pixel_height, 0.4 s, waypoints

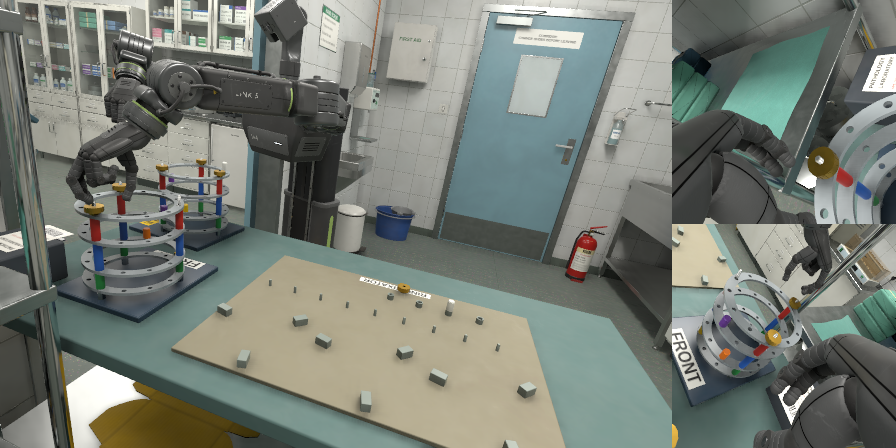R -440 141 860, 0 100 0, 19 0 -98, 30, tips 13 18 105, 20 61 105, 5 61 105, -8 34 55, -18 33 50. L -333 194 568, -1 100 0, 81 1 58, 38, tips 13 -14 104, 20 -64 105, 5 -65 105, -8 -34 55, -18 -33 50. Base. Camera 400, 4 33 94, 99 -13 0

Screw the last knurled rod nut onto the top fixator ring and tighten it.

R132132259500500500501t500500500i500500500m500500500r500500499l500500500 L215215177500515500499t500500500i500500500m500500500l500500500 B500500500
